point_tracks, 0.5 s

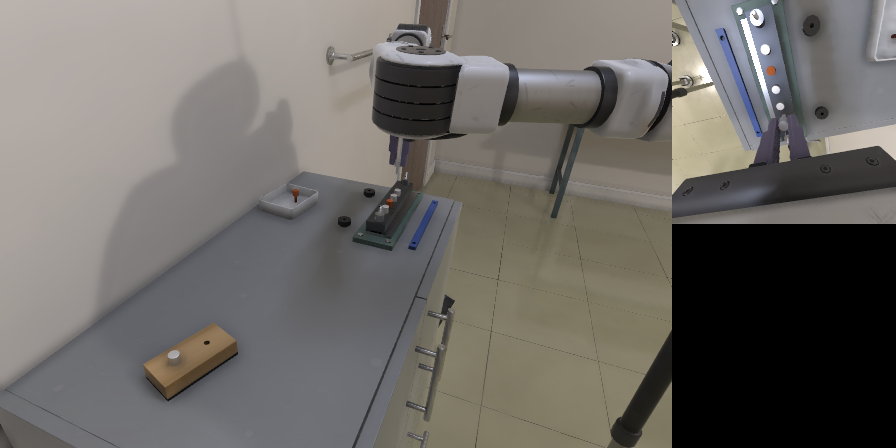R 131 -136 883, -3 88 47, -92 -21 33, 12. Base. Camera 419, 3 -88 -48
0: (404.1, 99.7, 0.826)
1: (405.2, 159.3, 0.878)
2: (390.2, 156.9, 0.888)
base: (0.000, 0.000, 0.000)

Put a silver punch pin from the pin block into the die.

0: (408.5, 113.7, 0.862)
1: (406.6, 169.6, 0.916)
2: (397.7, 168.1, 0.922)
